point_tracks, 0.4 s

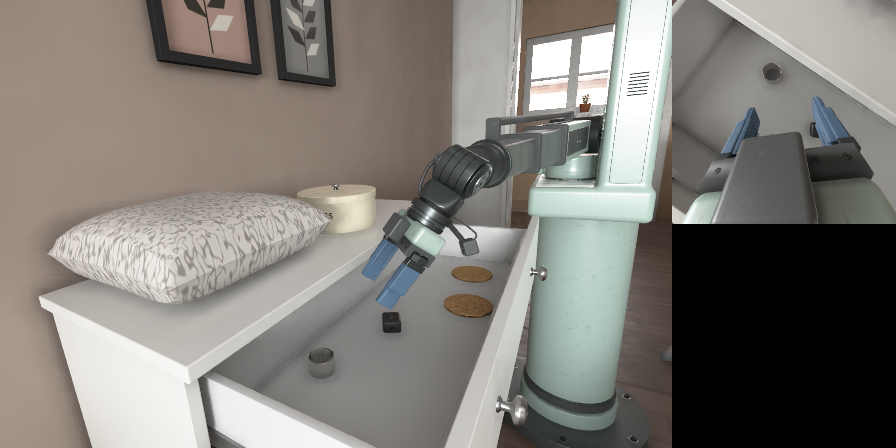R 71 99 576, -54 82 20, -19 -35 92, 77. Camera 377, -7 -97 -25
0: (421.0, 223.8, 0.552)
1: (387.4, 299.4, 0.532)
2: (369.7, 269.3, 0.621)

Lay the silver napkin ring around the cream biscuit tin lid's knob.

0: (395.6, 269.3, 0.545)
1: (355.4, 345.4, 0.518)
2: (348.7, 313.1, 0.612)
